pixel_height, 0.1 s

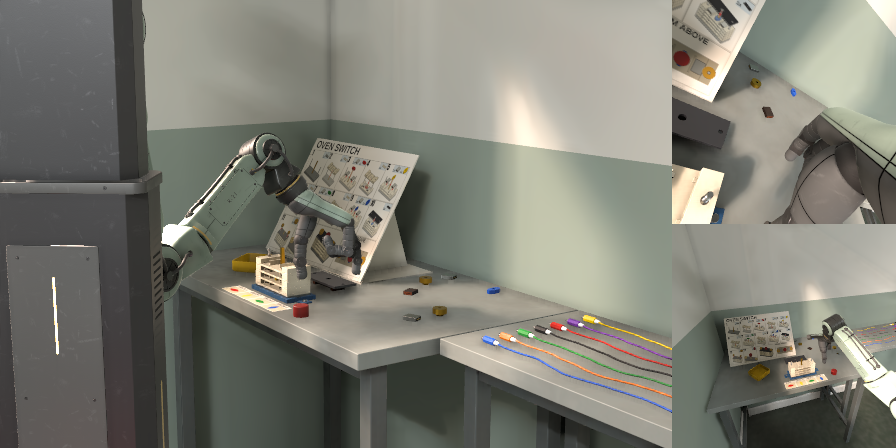R -14 469 2006, 4 100 -5, 98 -3 21, 59, tips 20 2 149, 19 109 150, 8 52 90, -14 48 79. Base. Camera 545, 0 19 98, 100 0 0

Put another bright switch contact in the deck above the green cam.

R347275067492526499487t500509499i500490495m500500500r500500500 B500500500
